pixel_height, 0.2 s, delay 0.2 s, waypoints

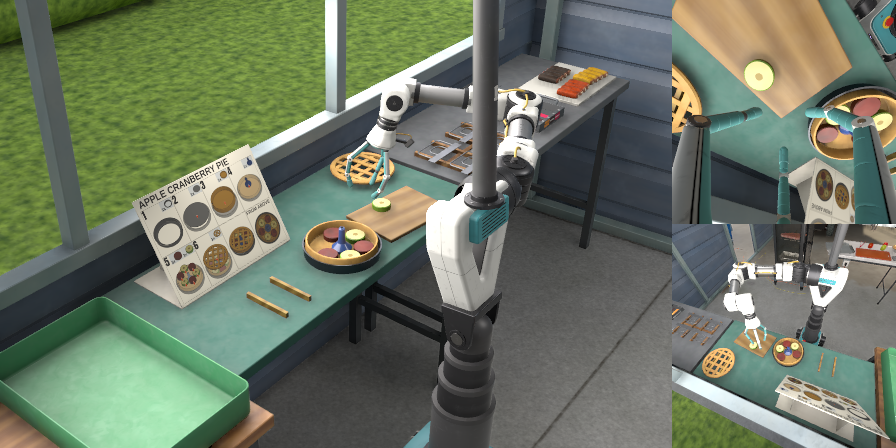R 92 1242 2202, -26 96 -1, -45 -13 -88, 75, tips 0 -44 199, 38 22 199, -38 22 199. Base. Camera 1355, 0 53 85, 100 0 0

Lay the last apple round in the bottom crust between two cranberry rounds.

R373186083500521499501t500500500i500500500m500500500 B500501500
